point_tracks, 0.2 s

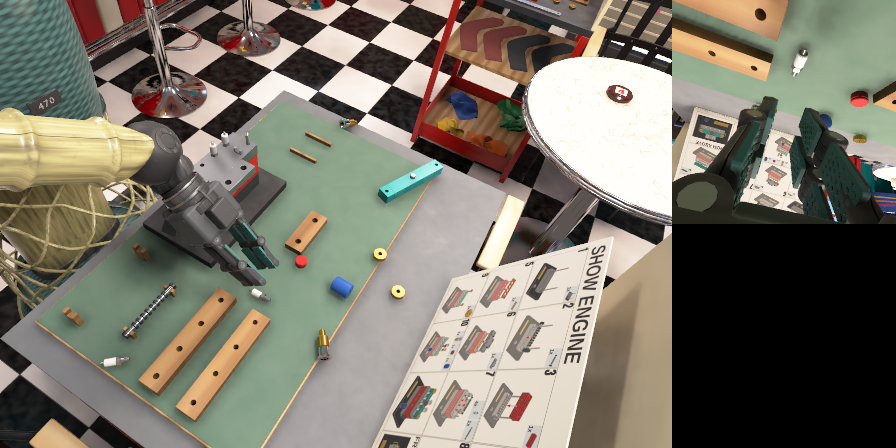R -127 69 709, 55 72 43, 45 -69 57, 25. Base. Camera 724, 10 -59 -80
0: (203.3, 211.6, 0.657)
1: (246.7, 277.5, 0.696)
2: (262.4, 256.4, 0.721)
base: (0.000, 0.000, 0.000)

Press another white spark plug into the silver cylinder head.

0: (205.8, 222.6, 0.678)
1: (248.1, 286.0, 0.716)
2: (263.3, 265.2, 0.741)
